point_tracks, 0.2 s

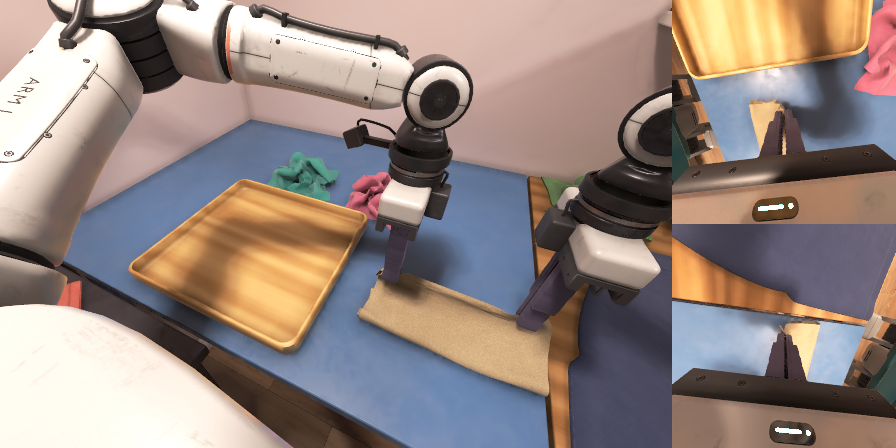R 261 126 375, -3 79 61, -42 55 -73, 2. L 88 73 436, -4 79 61, 42 -54 73, 6. Base. Head 32 42. Camera 398, 0 -74 -67
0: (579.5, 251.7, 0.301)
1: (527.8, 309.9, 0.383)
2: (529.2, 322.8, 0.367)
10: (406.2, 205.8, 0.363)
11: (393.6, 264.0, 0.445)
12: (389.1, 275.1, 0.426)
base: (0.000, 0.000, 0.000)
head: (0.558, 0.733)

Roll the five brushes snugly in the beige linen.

0: (572.3, 255.7, 0.311)
1: (523.7, 313.0, 0.391)
2: (524.9, 324.4, 0.376)
10: (405.2, 210.9, 0.371)
11: (392.9, 267.5, 0.453)
12: (388.9, 277.5, 0.435)
head: (0.561, 0.733)
